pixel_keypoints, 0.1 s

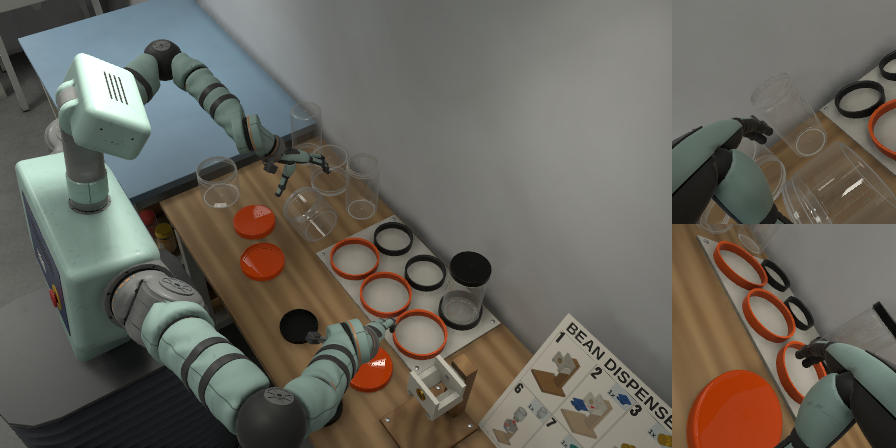R 68 258 1262, 1 67 74, 58 -61 54, 81, tips 13 -28 92, 18 107 92, 3 107 94. L -76 -92 1486, 14 77 62, -83 43 -36, 81, tips 12 28 93, 18 -106 92, 3 -107 94. Base. Camera 1173, 0 -67 -74

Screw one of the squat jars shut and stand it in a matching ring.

R535645505518721505546668505t499500500i500500499m501500500 L458375500t500501499i500500500m500500500 B500500500
